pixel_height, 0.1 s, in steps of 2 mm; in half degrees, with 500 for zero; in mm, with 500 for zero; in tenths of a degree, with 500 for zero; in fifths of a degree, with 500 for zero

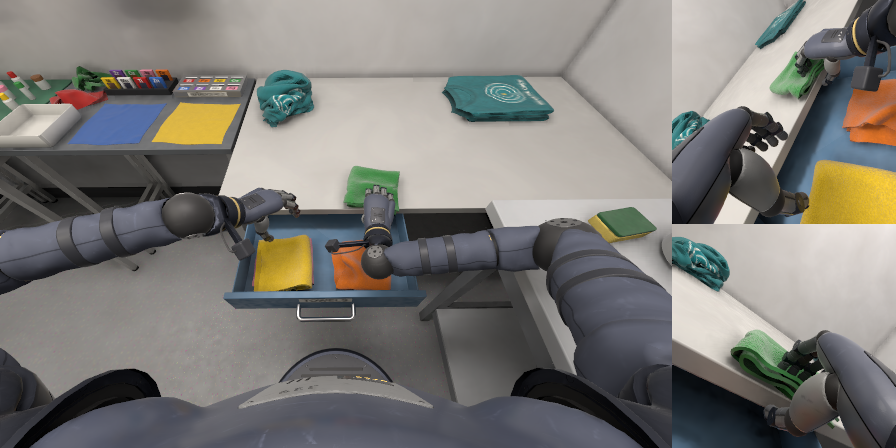R 95 549 433, 6 75 66, 8 -67 74, 43, tips 15 18 125, 21 76 126, 4 76 126, -12 76 122, -28 79 109. L -128 487 328, 14 98 16, -65 21 -73, 68, tips 15 -5 125, 21 -88 125, 4 -88 125, -13 -89 122, -27 -87 110. Base. Head 0 56. Camera 1376, 0 83 56, 100 0 0

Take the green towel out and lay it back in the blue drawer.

R368206412504500499499t500501500i500501500m500501500r500498500l500498500 L281223444500500500501i500501500m500500500r500500500l499496499 B500500500
